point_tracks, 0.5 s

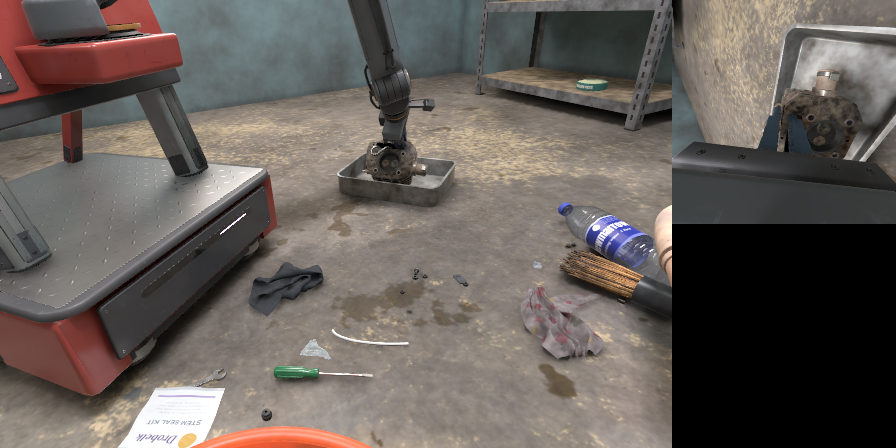R 193 -228 1214, 24 35 91, -26 92 -28, 14. Camera 509, -7 -88 -47
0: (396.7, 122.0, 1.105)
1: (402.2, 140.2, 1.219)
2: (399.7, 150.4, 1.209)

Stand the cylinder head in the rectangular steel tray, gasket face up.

0: (403.3, 111.6, 1.126)
1: (401.2, 140.1, 1.232)
2: (400.6, 145.1, 1.222)
